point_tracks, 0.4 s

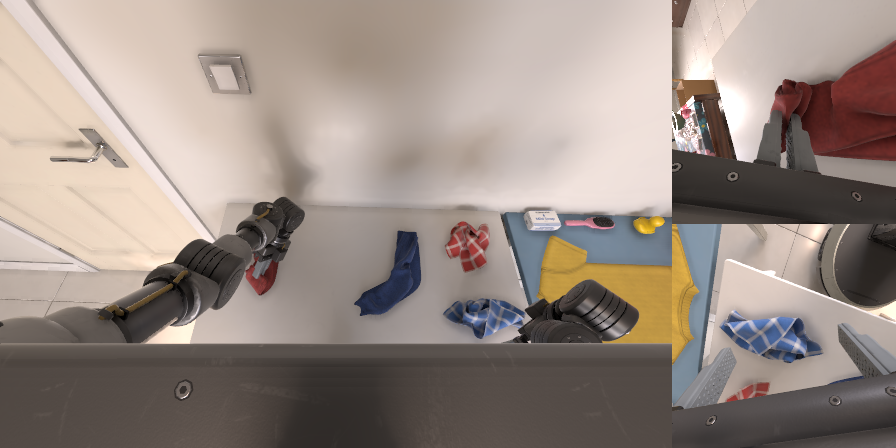R 421 242 655, 0 50 87, -86 44 -25, 110. L -227 143 863, -46 82 36, 47 -12 88, 7. Base. Head 0 60. Camera 1618, 0 -50 -87
0: (559.6, 320.0, 0.551)
1: (543.8, 316.1, 0.671)
2: (503.2, 347.5, 0.638)
10: (273.4, 239.2, 0.820)
11: (261.0, 270.6, 0.875)
12: (254.6, 273.0, 0.851)
base: (0.000, 0.000, 0.000)
head: (0.000, 1.046)

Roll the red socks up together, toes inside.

0: (559.7, 320.1, 0.551)
1: (543.9, 316.3, 0.671)
2: (503.3, 347.7, 0.638)
10: (275.9, 238.2, 0.829)
11: (263.1, 269.4, 0.882)
12: (256.8, 271.8, 0.858)
